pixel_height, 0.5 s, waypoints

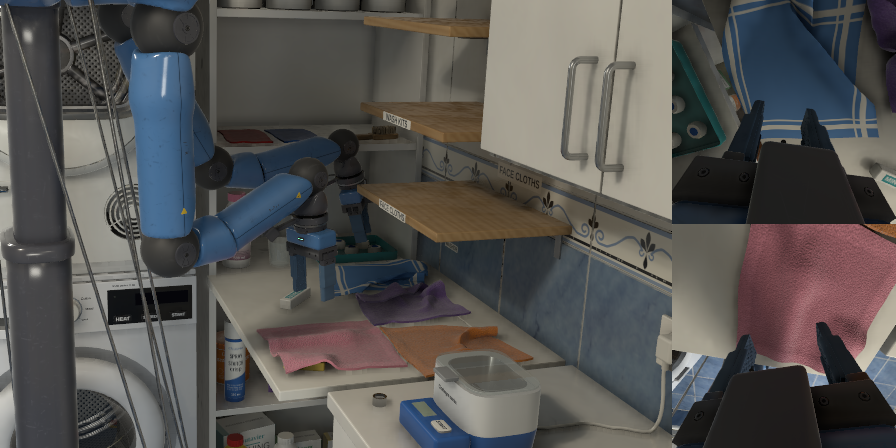R -24 569 1693, 7 100 3, 68 -3 -74, 71. L 84 567 2119, 25 96 12, -19 17 -97, 44. Base. Camera 677, 1 25 97, 100 -3 0

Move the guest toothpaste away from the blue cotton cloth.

R303275101498480503496 L349231109484435504500 B500500500
